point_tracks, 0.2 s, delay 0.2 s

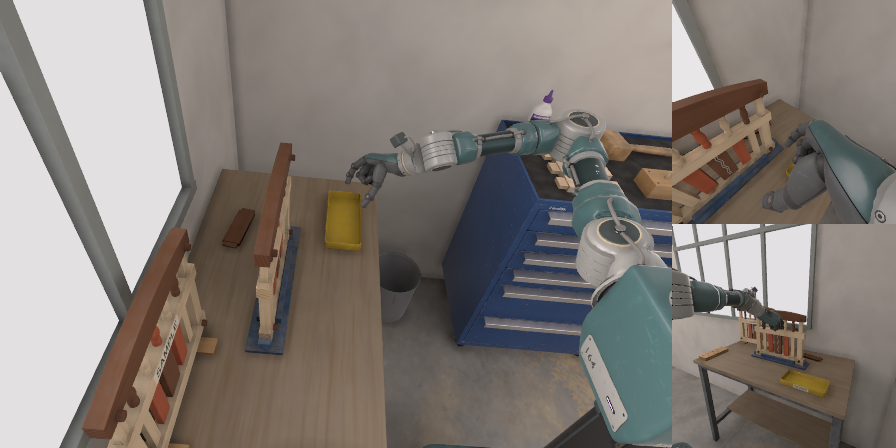R 49 -82 1035, -59 73 33, -43 -64 64, 51, tips 15 -1 125, 15 87 122, 6 44 75, -10 40 66, -22 39 60. Base. Camera 951, 9 -71 -70
0: (386.5, 150.3, 0.995)
1: (362.0, 198.0, 1.013)
2: (348.7, 180.8, 1.058)
3: (0.015, -0.001, 0.125)
4: (0.015, 0.087, 0.122)
5: (0.006, 0.044, 0.075)
6: (-0.010, 0.040, 0.066)
7: (-0.022, 0.039, 0.060)
base: (0.000, 0.000, 0.000)

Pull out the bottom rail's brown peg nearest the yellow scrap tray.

0: (366.5, 171.9, 1.073)
1: (336.2, 209.4, 1.092)
2: (331.6, 198.8, 1.127)
3: (0.016, 0.016, 0.107)
4: (0.016, 0.070, 0.108)
6: (-0.009, 0.040, 0.066)
7: (-0.022, 0.039, 0.059)
